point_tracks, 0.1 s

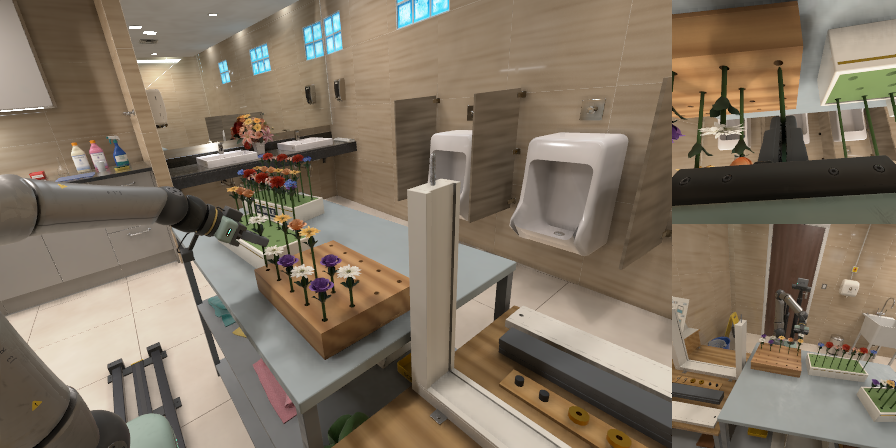R -179 41 780, 71 34 62, -57 -24 79, 5. Base. Camera 566, -10 -93 -35
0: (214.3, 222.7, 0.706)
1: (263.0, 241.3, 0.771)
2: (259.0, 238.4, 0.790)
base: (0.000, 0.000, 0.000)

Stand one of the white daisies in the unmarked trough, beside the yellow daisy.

0: (210.4, 213.9, 0.716)
1: (258.4, 232.7, 0.782)
2: (255.3, 230.6, 0.798)
